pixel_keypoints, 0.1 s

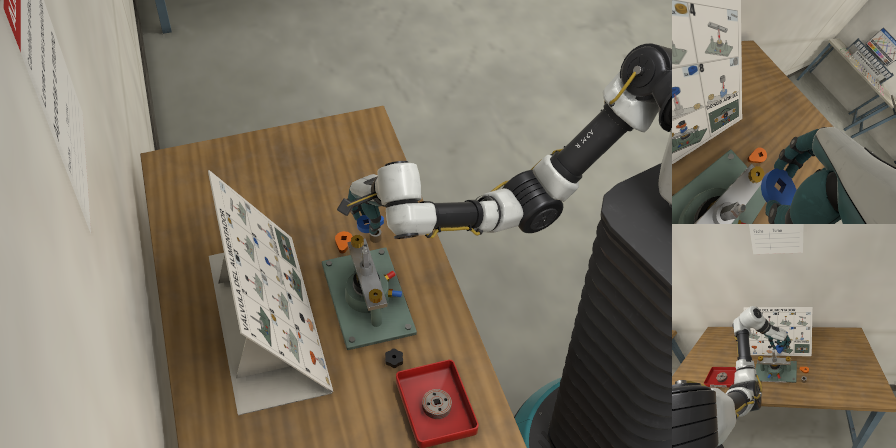R 62 -6 1822, 6 66 75, -46 -65 61, 32, tips 15 24 124, 24 71 125, 6 71 125, -10 43 56, -22 42 51. Base. Camera 1562, -5 -67 -74

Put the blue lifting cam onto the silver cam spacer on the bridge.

R527447486533518489525500484t503526492i498485496m499487495r500500500l500500500 B500500500
